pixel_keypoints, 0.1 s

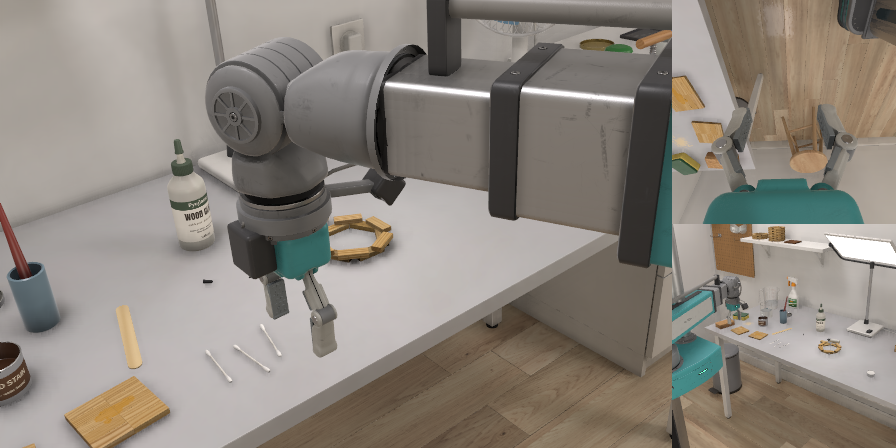R -29 83 606, 8 87 48, 59 35 -73, 56. Camera 581, -8 -87 -48

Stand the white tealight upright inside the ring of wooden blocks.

R483411571472574562523627568
